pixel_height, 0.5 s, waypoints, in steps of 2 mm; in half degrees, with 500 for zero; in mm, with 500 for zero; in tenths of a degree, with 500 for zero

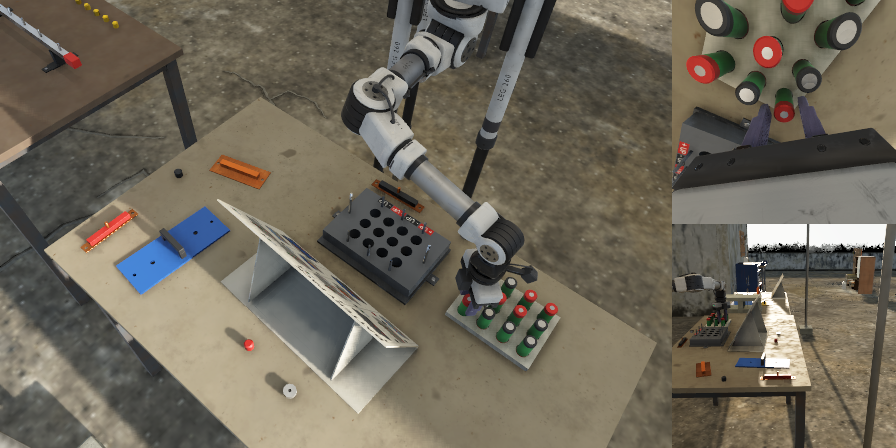R 313 979 511, -1 100 0, 10 0 -100, 38. Base. Camera 1839, 3 81 58, 100 -3 0

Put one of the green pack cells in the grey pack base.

R469295440500500500462 B500500500
